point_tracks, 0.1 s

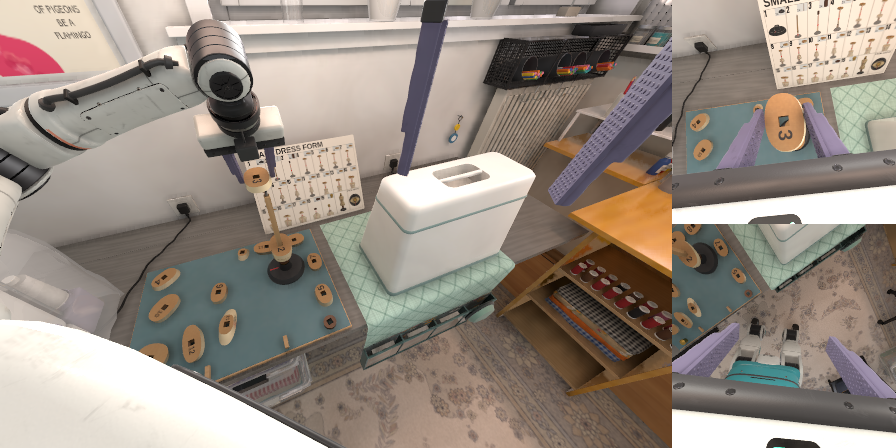R 138 -49 215, 0 71 70, 94 25 -25, 128. L -180 -114 505, -18 28 94, 93 -25 25, 57. Base. Camera 632, 0 -71 -70
0: (572.3, -7.7, 0.131)
1: (401.2, 158.5, 0.233)
2: (571.7, 187.8, 0.196)
10: (244.1, 138.6, 0.391)
11: (272.2, 169.2, 0.514)
12: (237.2, 175.9, 0.495)
base: (0.000, 0.000, 0.000)

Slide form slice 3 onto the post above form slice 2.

0: (572.7, -7.6, 0.131)
1: (401.3, 158.5, 0.233)
2: (571.8, 187.9, 0.197)
10: (252.3, 146.0, 0.389)
11: (277.4, 175.3, 0.511)
12: (244.6, 181.8, 0.492)
